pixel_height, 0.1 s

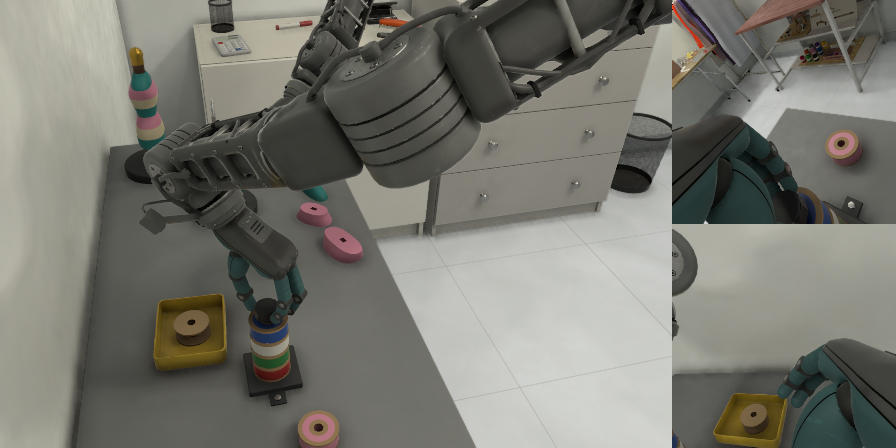R -106 501 812, 5 76 -64, -100 0 -7, 68, tips 15 5 125, 24 88 125, 6 88 125, -10 40 66. L -93 568 602, 0 100 0, -94 0 35, 25, tips 14 -25 124, 23 -64 125, 6 -67 125, -10 -43 56. Base. Camera 702, 0 58 81, 100 0 0

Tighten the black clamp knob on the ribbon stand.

R266181201500500500501t500500500i500501500m500501500r500500500 L266306134500496500502t501502500i500497500m500498500r500500500 B500500500
